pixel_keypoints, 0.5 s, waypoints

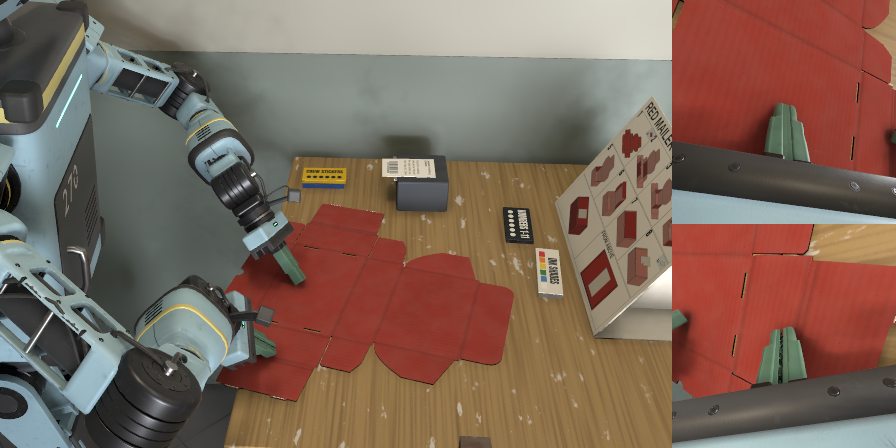R -116 210 1261, 48 43 77, 14 82 -55, 1. L -73 100 1418, 56 82 10, -28 31 -91, 0. Base. Camera 917, -1 -82 -58

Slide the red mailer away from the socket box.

R390653501431676503432697500 L426500501459582499464575503 B500500500
